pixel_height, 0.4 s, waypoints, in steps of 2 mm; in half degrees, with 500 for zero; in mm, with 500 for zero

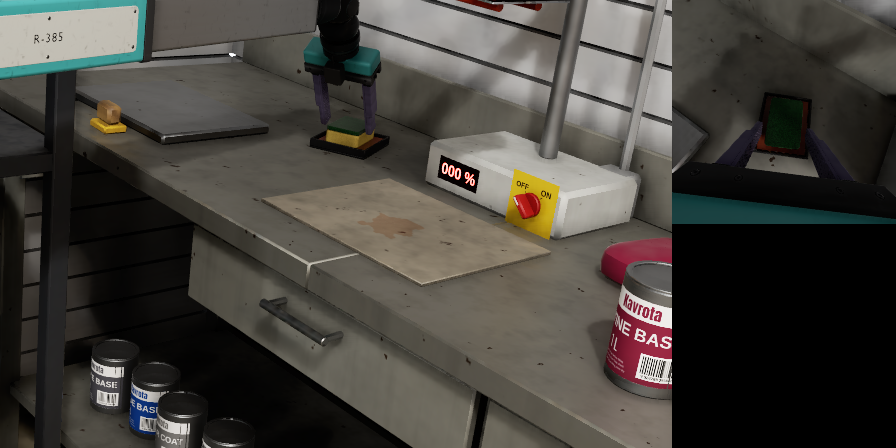R 87 529 2011, 18 87 45, 92 0 -39, 79. Camera 1464, 4 34 94, 99 -12 0

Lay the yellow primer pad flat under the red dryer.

R324104481500500500500
